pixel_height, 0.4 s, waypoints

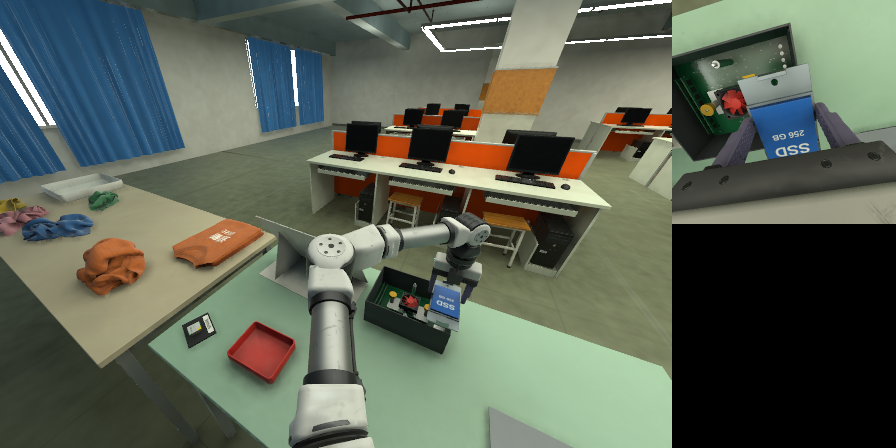R 327 511 465, 0 100 1, 88 0 -48, 77. Base. Camera 671, 0 51 86, 100 0 0

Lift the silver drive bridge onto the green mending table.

R476319128500500500491 B500500500
